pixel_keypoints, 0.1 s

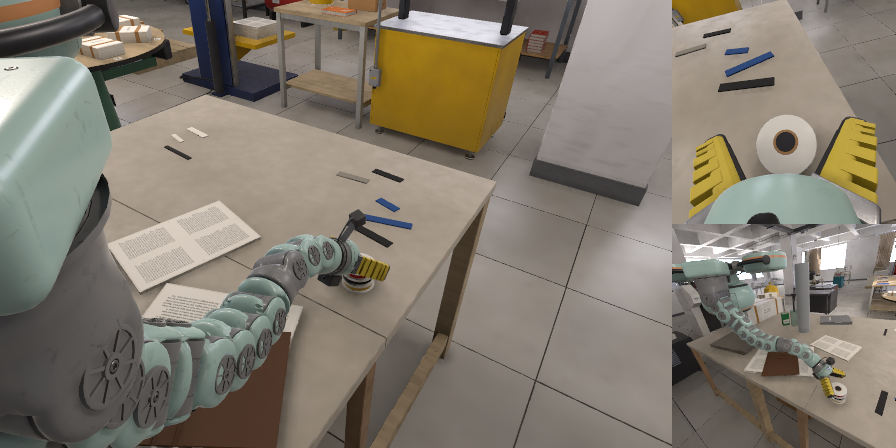R 50 71 911, 51 10 86, 77 39 -50, 87. Camera 666, 2 -80 -59

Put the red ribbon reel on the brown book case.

R494552509511544497536565520
